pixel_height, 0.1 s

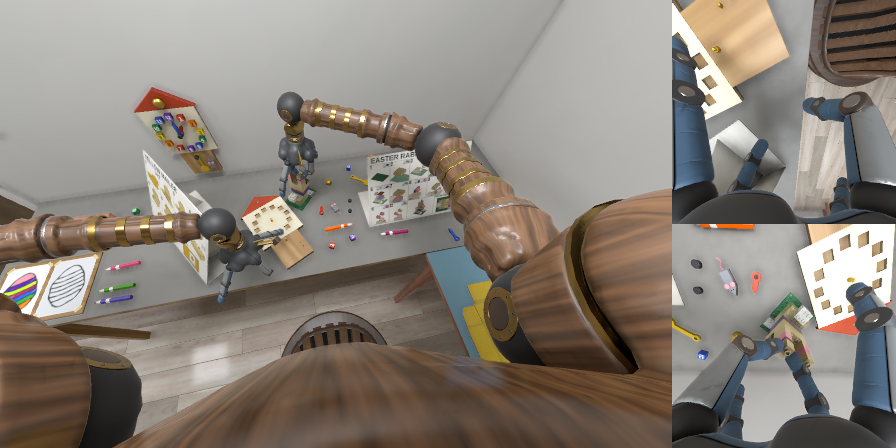R -143 681 615, -6 100 2, -87 -6 49, 11, tips 0 -14 179, 115 0 177, 0 16 179, -116 0 177. L -282 755 265, 0 100 0, 84 0 -55, 80, tips 0 49 179, 143 0 160, 0 -50 179, -146 0 158. Base. Camera 857, 0 87 49, 100 0 0

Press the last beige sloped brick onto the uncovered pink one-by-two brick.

R299173174501500500489t500509495i500500500m500490495r500500500 L254263103500500500499i504500496m500500500 B500500500
